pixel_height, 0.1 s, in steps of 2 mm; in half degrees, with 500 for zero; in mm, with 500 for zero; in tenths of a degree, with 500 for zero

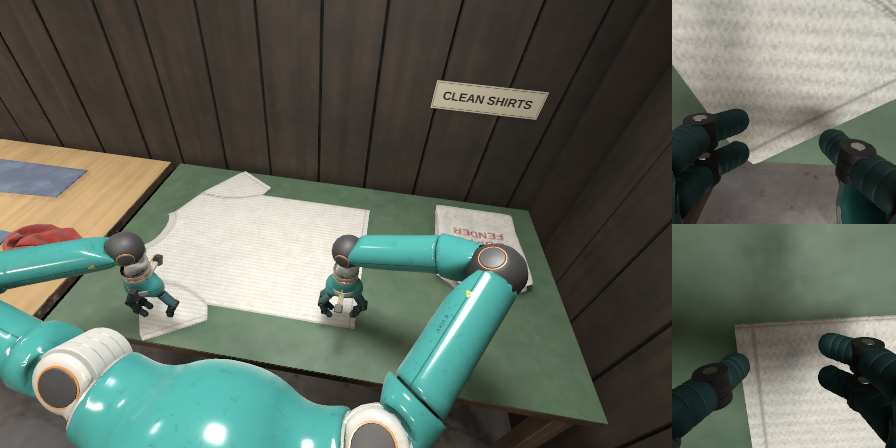R 54 795 501, 0 100 -1, -99 0 16, 43, tips 0 -31 145, 12 29 146, -12 29 146. L -415 791 486, -1 100 0, 99 1 -15, 44, tips 0 31 146, 12 -30 146, -12 -30 146. Base. Camera 1652, 3 69 72, 100 -5 0

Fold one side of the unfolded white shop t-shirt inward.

R340313421501499500501t500500500i500500500m500500500 L158313423t500500500i500500500m500500500
